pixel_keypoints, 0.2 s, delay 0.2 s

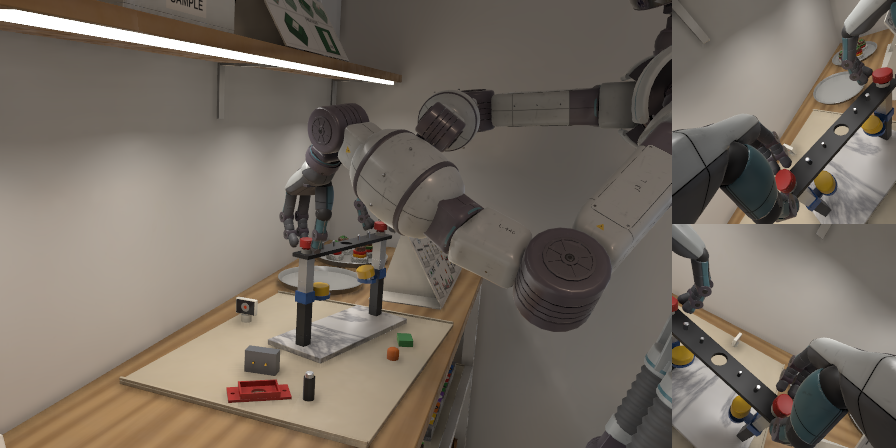R 102 -3 1448, -4 98 19, -89 -13 44, 39, tips 21 29 153, 34 87 155, 9 88 154. L -56 30 1243, -5 98 18, 58 17 -79, 39, tips 21 -28 154, 33 -87 155, 9 -88 154. Base. Camera 1327, 5 -98 -19

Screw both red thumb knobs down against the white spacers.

R547418500557500499531494501t500500501i500501500m500500500 L473428500484520517458517483t500495500i500503500m500502500 B500500500
